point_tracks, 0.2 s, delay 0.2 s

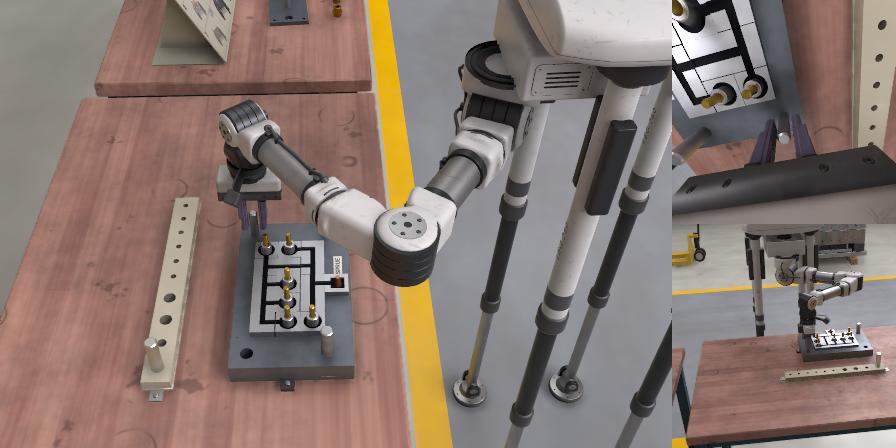R -151 -4 1402, 1 72 70, -100 2 -1, 22. Base. Camera 1895, -1 -72 -70
0: (247.4, 171.2, 1.318)
1: (264.5, 220.7, 1.402)
2: (241.8, 221.2, 1.402)
base: (0.000, 0.000, 0.000)

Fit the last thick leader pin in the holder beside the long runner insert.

0: (226.1, 162.7, 1.236)
1: (248.7, 215.7, 1.320)
2: (218.2, 216.4, 1.320)
